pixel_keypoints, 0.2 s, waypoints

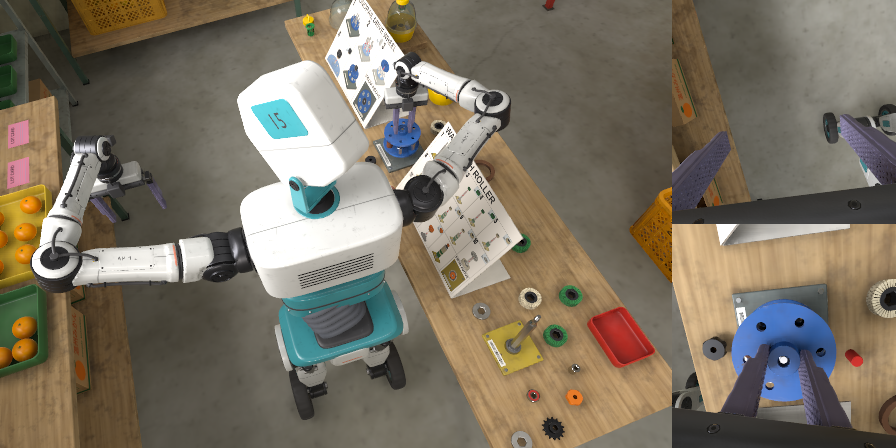R 222 -317 1584, 5 53 85, 99 -10 1, 35. L -548 -39 1318, 5 52 85, 96 -27 11, 128. Base. Camera 1313, -5 -52 -85

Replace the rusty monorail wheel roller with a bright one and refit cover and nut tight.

R569305481559348483573346483 L284440500
